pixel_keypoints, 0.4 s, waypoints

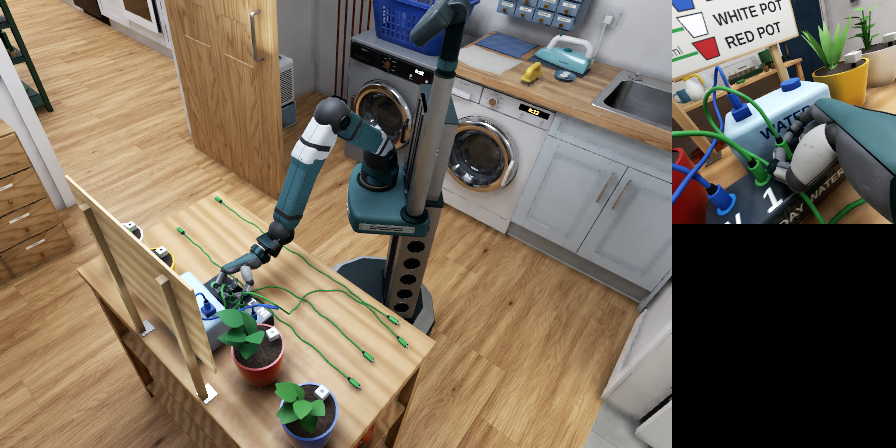R -283 204 1189, -7 94 -32, -100 -8 -4, 2, tips 20 34 106, 18 58 108, 7 45 63. Base. Camera 1038, 4 -73 -69

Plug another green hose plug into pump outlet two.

R403551508400616509395615510t501522486i505478485m500499500 B500500500
